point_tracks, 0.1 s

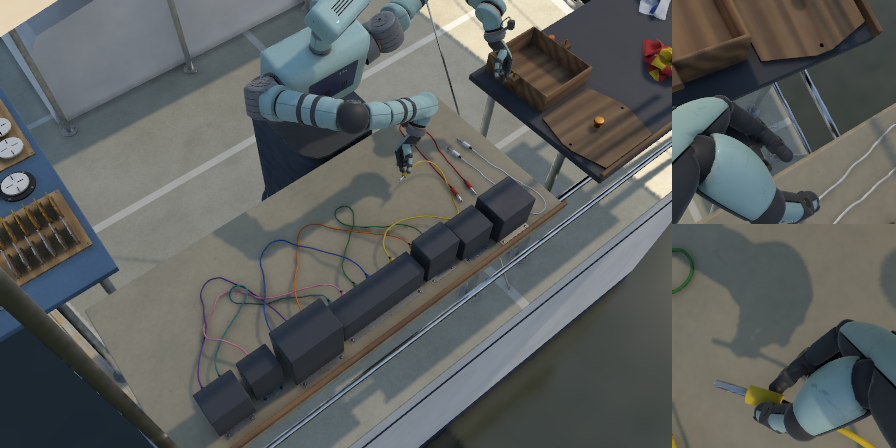R 216 -164 1945, 10 99 -9, -52 13 85, 3, tips 14 28 104, 13 50 105, 6 37 56. L 507 -449 1942, -17 99 -3, -67 -14 -73, 18, tips 13 -18 104, 13 -61 105, 5 -36 63. Base. Camera 1628, -3 -54 -84
0: (400.9, 131.6, 1.956)
1: (407.5, 169.0, 1.935)
2: (402.8, 170.5, 1.955)
3: (0.014, 0.028, 0.104)
4: (0.013, 0.050, 0.105)
5: (0.006, 0.037, 0.056)
10: (506.0, 38.8, 1.947)
11: (496.8, 74.9, 1.929)
12: (502.8, 78.7, 1.956)
13: (0.013, -0.018, 0.104)
14: (0.013, -0.061, 0.105)
15: (0.005, -0.036, 0.063)
base: (0.000, 0.000, 0.000)

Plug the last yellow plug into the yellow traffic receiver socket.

0: (400.6, 135.8, 1.949)
1: (412.6, 172.2, 1.931)
2: (408.3, 174.0, 1.947)
3: (0.014, 0.032, 0.103)
4: (0.014, 0.045, 0.104)
5: (0.006, 0.037, 0.055)
10: (506.1, 38.8, 1.947)
11: (496.9, 74.9, 1.929)
12: (502.9, 78.7, 1.956)
13: (0.012, -0.018, 0.104)
14: (0.013, -0.060, 0.105)
15: (0.005, -0.037, 0.063)
